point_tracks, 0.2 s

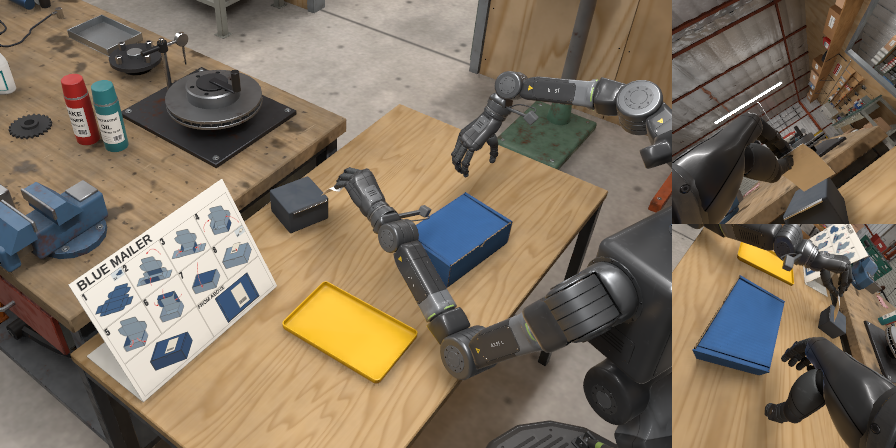R 369 -153 1842, 12 69 72, -88 41 -24, 70, tips 15 5 124, 21 89 125, 4 90 125, -12 90 122, -28 91 109. L 33 -104 1753, -49 -15 86, 24 92 30, 0, tips 15 -39 124, 20 -50 125, 5 -50 125, -12 -46 121, -27 -49 110. Base. Camera 2093, 0 -74 -68
0: (478.5, 127.8, 1.756)
1: (491.9, 157.4, 1.853)
2: (462.9, 170.8, 1.831)
3: (0.015, 0.005, 0.124)
4: (0.021, 0.089, 0.125)
5: (0.004, 0.090, 0.125)
6: (-0.012, 0.090, 0.122)
7: (-0.028, 0.091, 0.109)
10: (374.8, 185.9, 1.650)
11: (349.5, 184.4, 1.756)
12: (347.6, 176.8, 1.750)
13: (0.015, -0.039, 0.124)
14: (0.020, -0.050, 0.125)
15: (0.005, -0.050, 0.125)
16: (-0.012, -0.046, 0.121)
17: (-0.027, -0.049, 0.110)
base: (0.000, 0.000, 0.000)

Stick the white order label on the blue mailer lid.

0: (478.4, 127.9, 1.756)
1: (491.9, 157.4, 1.853)
2: (462.8, 170.9, 1.832)
7: (-0.028, 0.092, 0.109)
10: (397.5, 187.2, 1.643)
11: (369.8, 186.1, 1.748)
12: (368.0, 178.4, 1.742)
13: (0.017, -0.051, 0.120)
14: (0.020, -0.042, 0.122)
15: (0.005, -0.046, 0.123)
16: (-0.013, -0.047, 0.120)
